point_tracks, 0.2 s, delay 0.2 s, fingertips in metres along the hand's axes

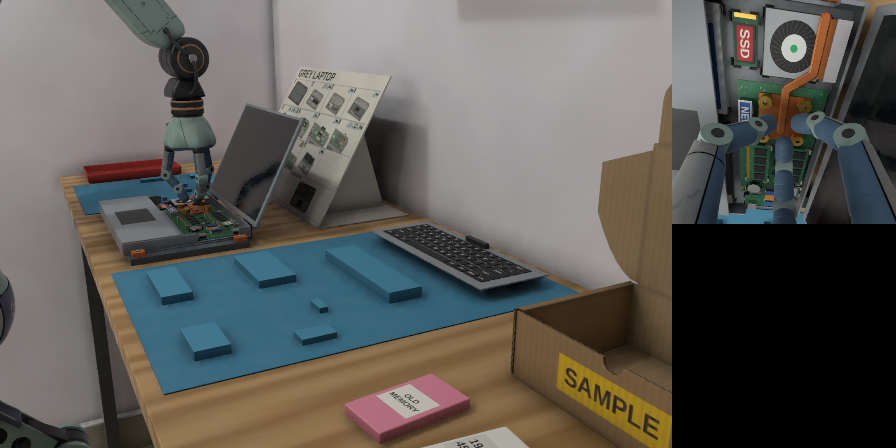R -269 -56 1256, 1 96 28, 100 -2 4, 17, tips 0 -16 147, 14 8 146, -14 8 147. Base. Camera 345, -2 -96 -28
0: (188.1, 130.2, 1.223)
1: (183.0, 193.7, 1.256)
2: (202.5, 193.3, 1.257)
3 thumb: (0.000, -0.016, 0.147)
4 index: (0.014, 0.008, 0.146)
5 middle: (-0.014, 0.008, 0.147)
base: (0.000, 0.000, 0.000)

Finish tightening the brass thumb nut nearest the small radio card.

0: (193.7, 130.3, 1.219)
1: (191.3, 195.8, 1.238)
2: (205.3, 191.9, 1.267)
3 thumb: (0.000, -0.016, 0.146)
4 index: (0.015, 0.008, 0.147)
